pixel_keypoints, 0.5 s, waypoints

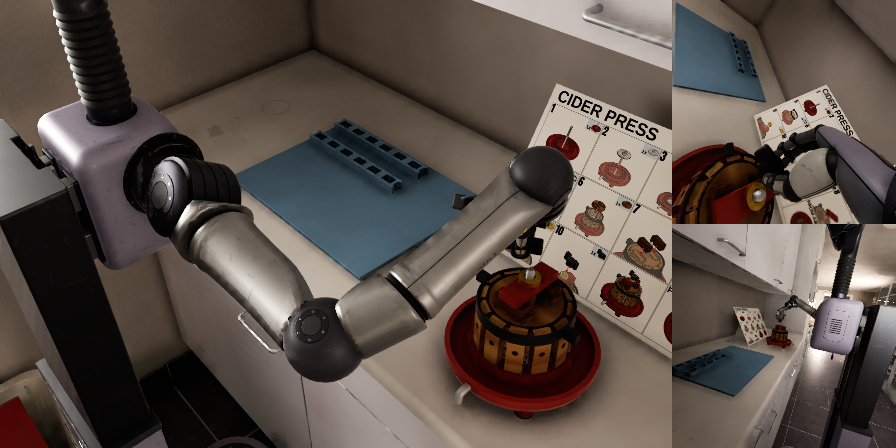R 253 22 982, 6 77 64, 32 -62 72, 17, tips 14 23 104, 20 54 105, 5 52 105, -8 36 47. Base. Camera 868, -7 -78 -63

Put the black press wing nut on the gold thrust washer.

R708431476696549483696532473t502517495i498491497m500494497r500500500 B500500500
